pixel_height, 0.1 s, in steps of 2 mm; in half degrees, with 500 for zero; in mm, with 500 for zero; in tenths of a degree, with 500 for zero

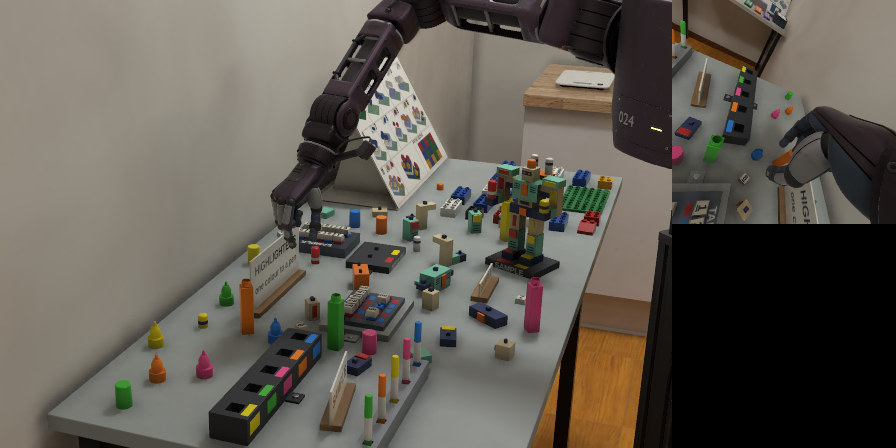R -48 578 1502, 8 99 -8, -74 1 -67, 17, tips 12 19 104, 13 60 105, 5 37 62, -8 34 55, -18 33 50. Base. Camera 1519, 0 35 94, 100 -1 0

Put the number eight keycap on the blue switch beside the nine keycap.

R302240468504510503501t500500500i500500500m500500500r500500500l500500500 B500500500
